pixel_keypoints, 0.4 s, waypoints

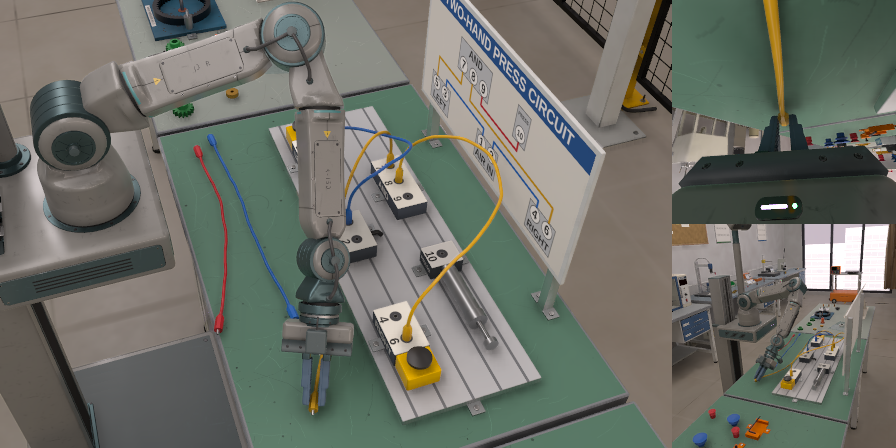R -35 278 1266, -6 100 2, 100 6 -6, 14. Camera 1928, 0 -70 -72

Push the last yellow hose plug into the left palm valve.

R470517471455616506467621504
